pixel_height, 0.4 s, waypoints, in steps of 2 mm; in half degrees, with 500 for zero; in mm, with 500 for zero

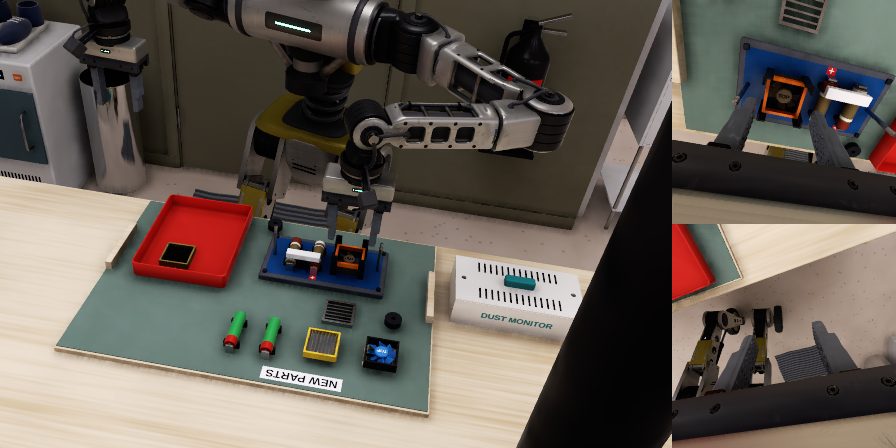R -353 591 1081, 0 100 0, -97 0 24, 60. L 84 676 838, -1 100 0, -99 -1 15, 58. Camera 1614, 5 62 79, 100 -8 0

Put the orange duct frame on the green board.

R119100512 L349251449500499499500
